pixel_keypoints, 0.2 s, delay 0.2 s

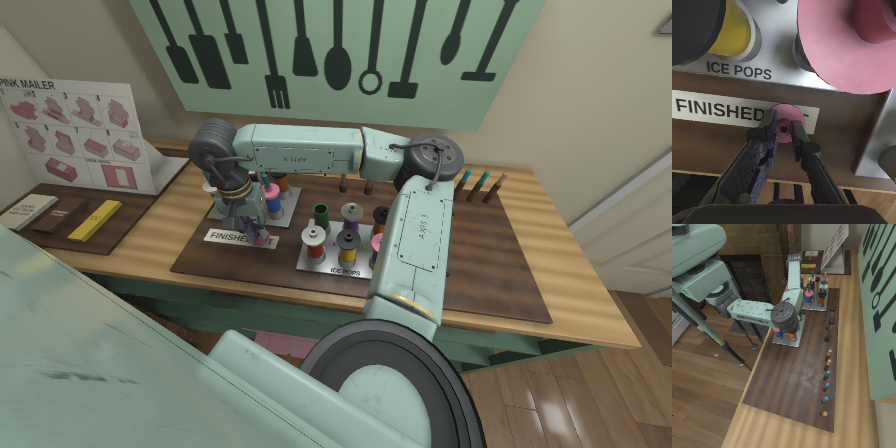R -201 22 569, 0 62 79, 100 1 -1, 16. Base. Head 26 52. Camera 515, 0 -62 -79

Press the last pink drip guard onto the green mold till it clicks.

R408415392420479406429481405
